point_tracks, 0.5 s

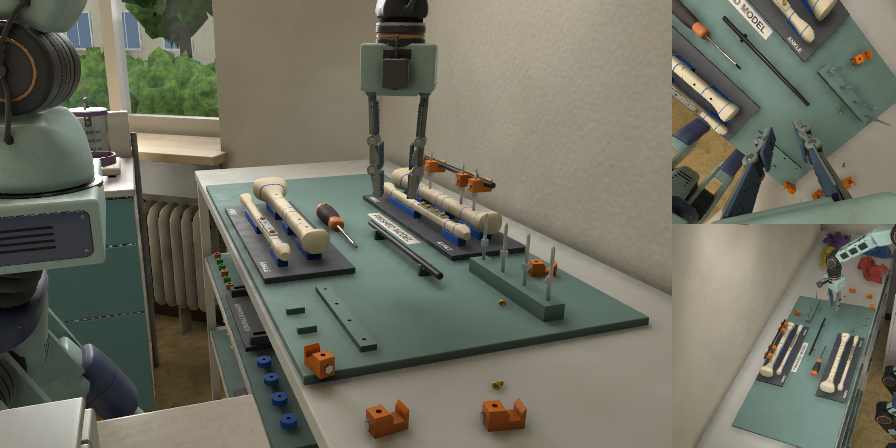R 82 -59 839, 0 96 29, 98 7 -20, 34. Base. Camera 357, 0 -96 -29
0: (397.6, 91.2, 0.804)
1: (375.3, 179.0, 0.844)
2: (414.1, 181.1, 0.834)
base: (0.000, 0.000, 0.000)

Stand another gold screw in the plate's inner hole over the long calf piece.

0: (482.4, 149.1, 0.765)
1: (455.3, 237.7, 0.808)
2: (496.9, 241.6, 0.793)
